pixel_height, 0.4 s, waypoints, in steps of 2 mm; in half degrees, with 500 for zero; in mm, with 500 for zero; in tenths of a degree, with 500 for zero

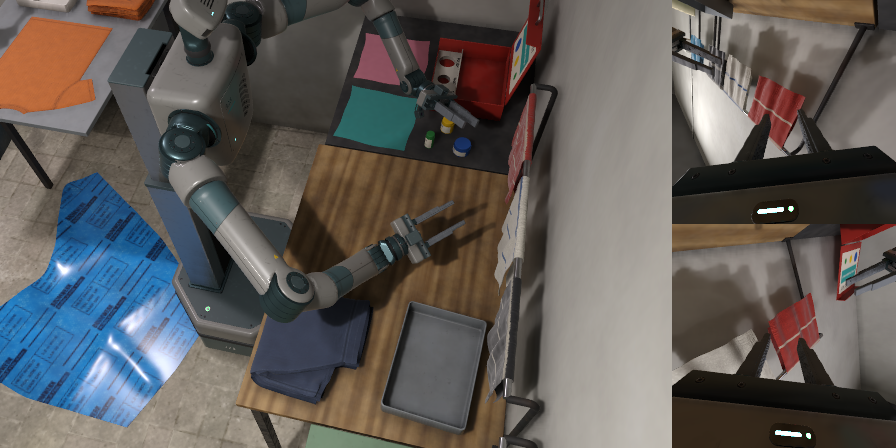R 291 1410 940, 87 -12 47, -47 -46 75, 50. L 367 1415 1275, 58 -12 -81, 76 45 47, 50. Base. Camera 2436, -2 84 54, 100 2 0

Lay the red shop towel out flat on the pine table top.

R485211510477492482500 L494128505513507474500 B500500500
